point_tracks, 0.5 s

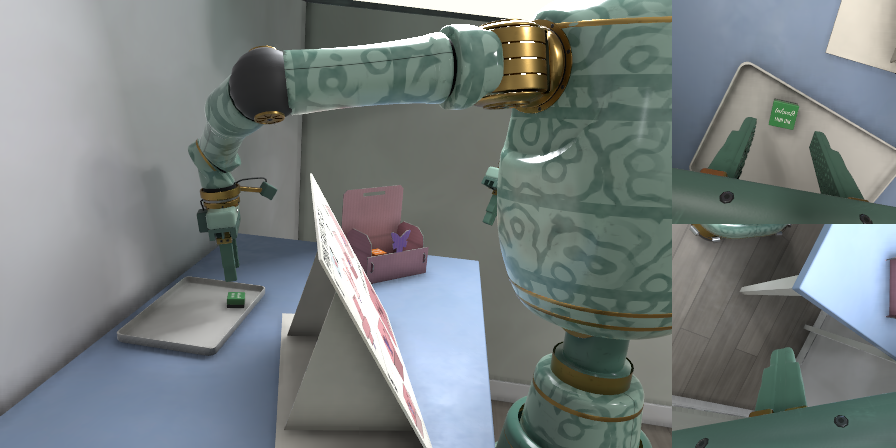R 383 -11 1451, -40 92 3, -74 -30 -60, 0. L -190 80 1057, 9 95 30, 10 29 -95, 54. Base. Camera 467, 5 -96 -29
0: (507.5, 174.5, 1.447)
1: (490.3, 219.8, 1.457)
2: (485.7, 217.4, 1.445)
10: (221.3, 203.7, 1.020)
11: (229.4, 274.6, 1.021)
12: (232.3, 259.6, 1.092)
base: (0.000, 0.000, 0.000)

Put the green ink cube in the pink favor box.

0: (507.4, 174.5, 1.447)
1: (490.3, 219.8, 1.457)
2: (485.6, 217.4, 1.445)
10: (224.7, 218.6, 1.029)
11: (231.9, 289.0, 1.030)
12: (235.0, 273.4, 1.100)
